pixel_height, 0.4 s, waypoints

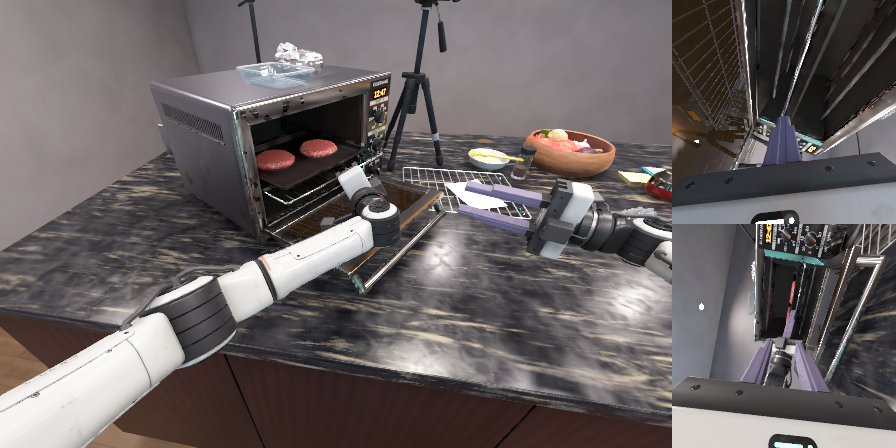R 252 284 466, -87 0 49, 0 100 0, 40. L 28 318 633, -18 14 97, -48 -87 4, 0. Camera 474, 0 59 81, 100 0 0

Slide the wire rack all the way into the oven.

R468198189500499500500 L324166156502501500500
